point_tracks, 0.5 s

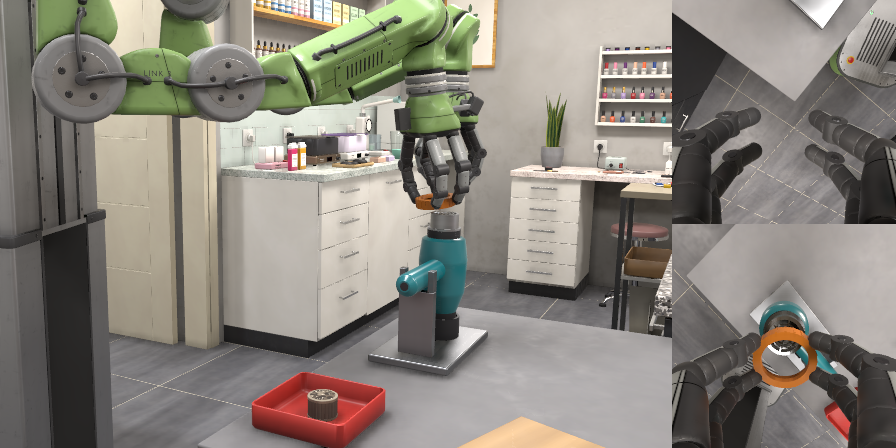R 149 -44 1077, 12 97 22, 39 15 -91, 40, tips 19 -27 146, 18 29 146, -18 31 146, -18 -29 146. L 202 -85 1290, -1 99 16, -99 1 -12, 41, tips 18 29 146, 18 -28 147, -18 -28 146, -18 28 146. Base. Camera 364, 1 -99 -16
0: (427.7, 113.2, 1.051)
1: (424.5, 191.3, 1.104)
2: (445.3, 196.0, 1.050)
3: (0.019, -0.027, 0.146)
4: (0.018, 0.029, 0.146)
5: (-0.018, 0.031, 0.146)
6: (-0.018, -0.029, 0.146)
10: (450.0, 107.9, 1.270)
11: (430.7, 175.7, 1.286)
12: (464.0, 175.7, 1.293)
13: (0.018, 0.029, 0.146)
14: (0.018, -0.028, 0.147)
15: (-0.018, -0.028, 0.146)
16: (-0.018, 0.028, 0.146)
base: (0.000, 0.000, 0.000)

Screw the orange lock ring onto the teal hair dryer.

0: (429.9, 127.8, 1.056)
1: (434.4, 204.0, 1.106)
2: (450.2, 208.1, 1.065)
3: (0.018, -0.014, 0.143)
4: (0.019, 0.010, 0.141)
5: (-0.017, 0.010, 0.140)
6: (-0.017, -0.010, 0.140)
10: (450.1, 108.0, 1.271)
11: (430.7, 175.7, 1.286)
12: (464.1, 175.8, 1.294)
13: (0.019, 0.029, 0.146)
14: (0.018, -0.029, 0.147)
15: (-0.018, -0.029, 0.146)
16: (-0.018, 0.029, 0.146)
